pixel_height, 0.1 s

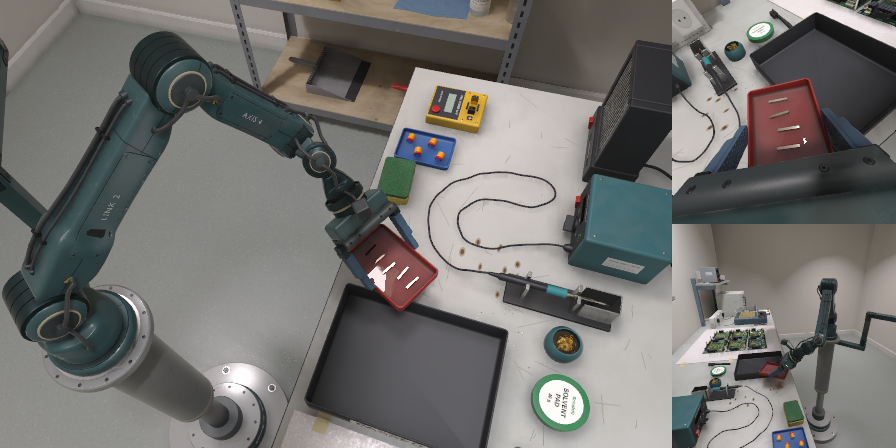R 40 804 390, 51 67 -54, -73 0 -69, 99. Camera 892, -6 86 50, 100 7 0

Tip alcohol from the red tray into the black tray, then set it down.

R387283088500500500496
